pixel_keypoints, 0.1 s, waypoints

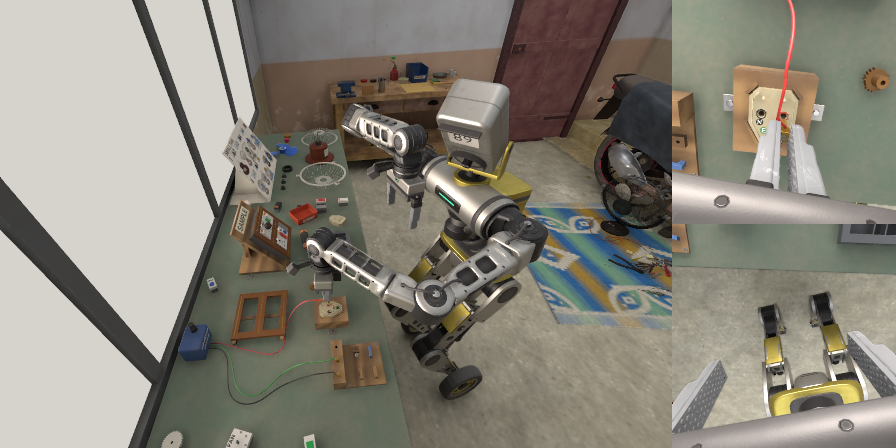R 180 -34 833, 4 77 63, -34 -58 74, 110. L -27 207 887, 4 78 63, 3 -63 77, 8. Base. Camera 808, -5 -77 -63

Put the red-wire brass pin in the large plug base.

R568423501 L487563503490601498490609506 B500500500
